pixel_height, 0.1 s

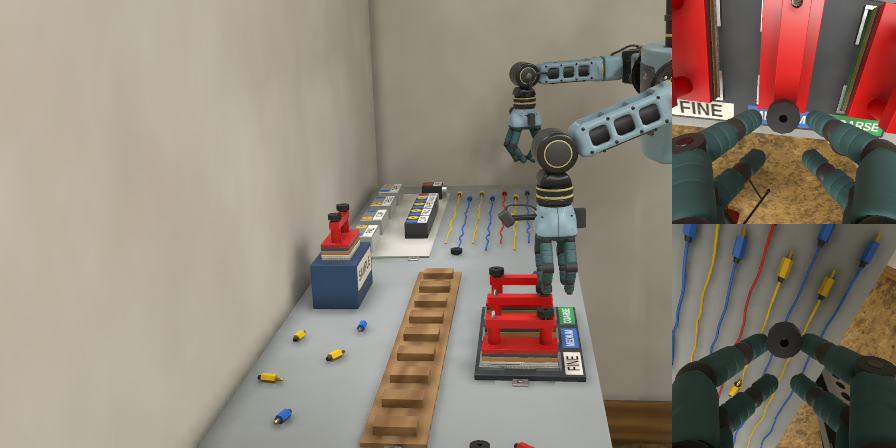R 482 463 2511, 0 100 0, 98 0 21, 22, tips 19 -19 131, 19 20 131, -19 13 129, -19 -13 130. L 334 488 1497, 0 100 0, 8 0 100, 33, tips 19 25 131, 19 -25 131, -19 -23 131, -19 24 131. Base. Camera 596, -2 24 97, 100 6 0

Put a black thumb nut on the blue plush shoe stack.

R524156133500500500484t500504499i500493498 L551279108500430500499t500500501i500500500m500500500r500501500 B500500500
